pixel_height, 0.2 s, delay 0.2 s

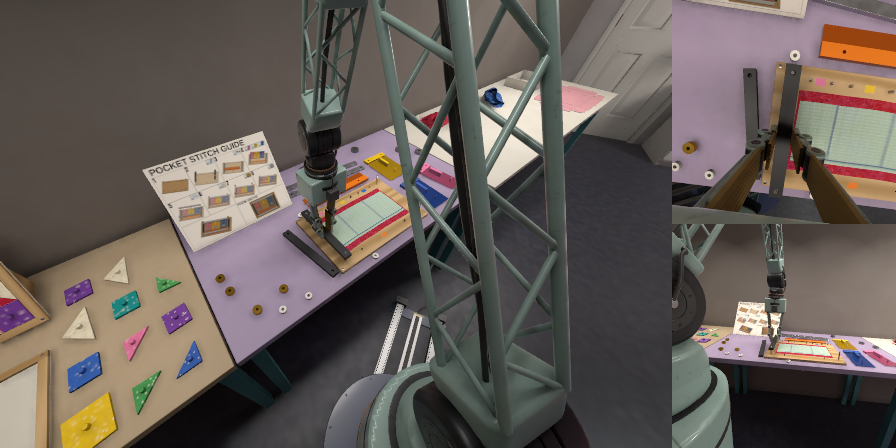R -40 629 553, 0 100 0, 79 0 62, 27. Base. Head -13 48. Camera 705, 0 74 67, 100 0 0

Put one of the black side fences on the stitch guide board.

R323228072500500500473 B500500500
